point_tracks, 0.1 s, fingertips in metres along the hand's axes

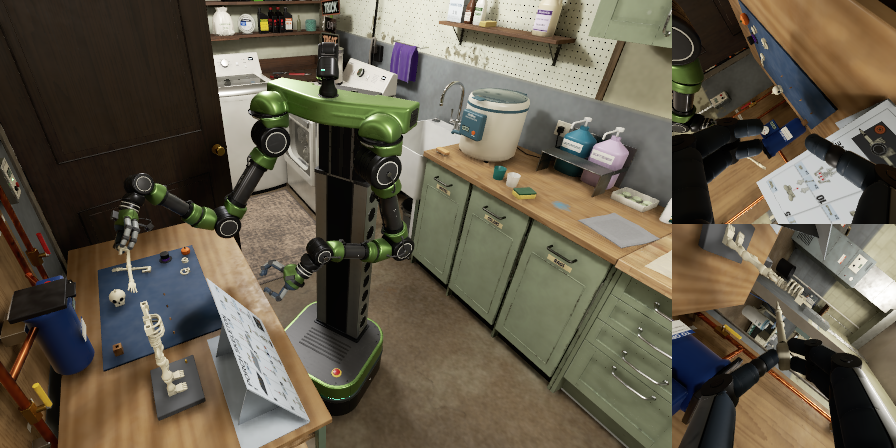R -639 69 1162, 30 70 -65, 70 -62 -34, 8, tips 0 -13 144, 12 12 146, -12 12 146. L -258 203 1351, -96 18 21, 17 98 -7, 40, tips 0 29 129, 12 -28 131, -12 -28 131. Base. Camera 1069, 2 -83 -55
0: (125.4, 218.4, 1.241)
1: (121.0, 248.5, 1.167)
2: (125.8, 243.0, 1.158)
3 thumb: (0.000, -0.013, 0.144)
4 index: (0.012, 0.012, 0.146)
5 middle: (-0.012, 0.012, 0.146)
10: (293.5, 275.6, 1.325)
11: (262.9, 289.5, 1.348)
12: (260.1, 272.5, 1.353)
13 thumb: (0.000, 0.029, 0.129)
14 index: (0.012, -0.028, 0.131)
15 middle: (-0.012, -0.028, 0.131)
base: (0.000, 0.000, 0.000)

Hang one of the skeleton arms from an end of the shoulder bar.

0: (120.5, 215.8, 1.162)
1: (120.0, 253.1, 1.117)
2: (125.9, 250.8, 1.114)
3 thumb: (0.000, 0.007, 0.134)
4 index: (0.012, -0.006, 0.139)
5 middle: (-0.012, -0.006, 0.137)
10: (293.7, 275.6, 1.325)
11: (263.0, 289.5, 1.349)
12: (260.3, 272.5, 1.353)
14 index: (0.012, -0.028, 0.130)
